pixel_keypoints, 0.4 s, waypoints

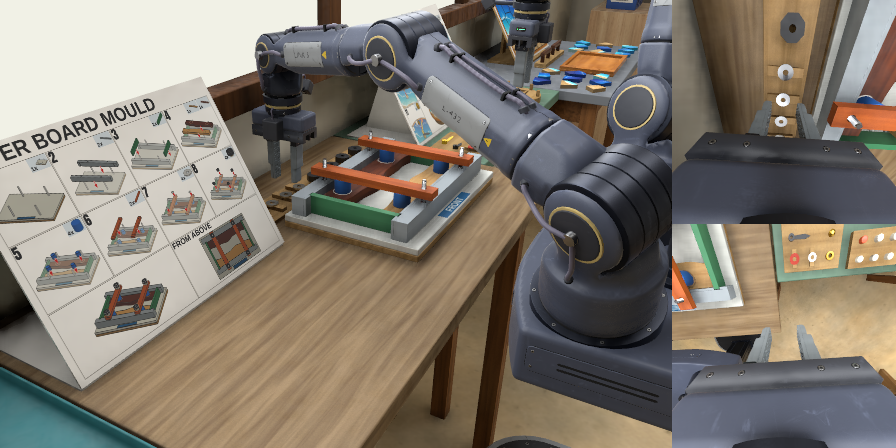R 380 -297 1308, 0 89 45, 50 -39 77, 36. L -94 -95 1196, 0 89 45, 86 22 -45, 35. Base. Camera 515, 0 -89 -45

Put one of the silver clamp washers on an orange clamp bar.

R691192500 L447358513461453512437444512 B500500500
